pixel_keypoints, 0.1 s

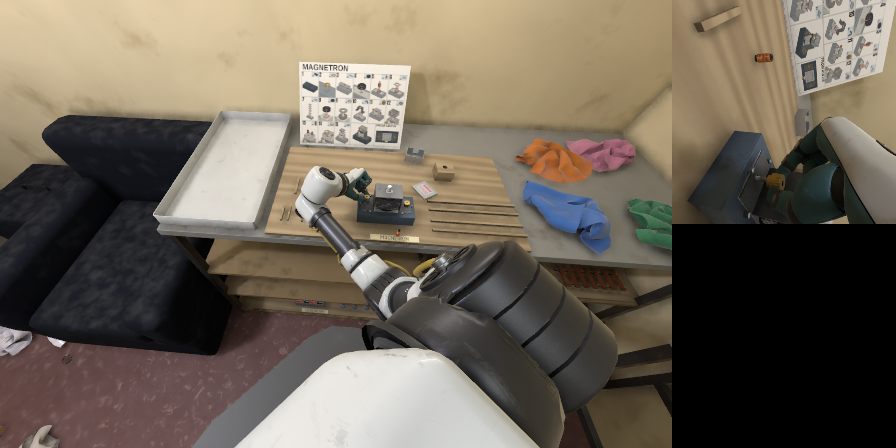R 94 -84 799, 69 47 55, 8 -81 58, 2, tips 15 35 124, 16 60 125, 7 45 63, -10 43 56, -22 42 50. Base. Head -41 53. Camera 677, 0 -60 -80

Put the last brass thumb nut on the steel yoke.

R503428510529463513529459506t502517494i503482493m500500500r500500500l501499501 B500500500 E500500
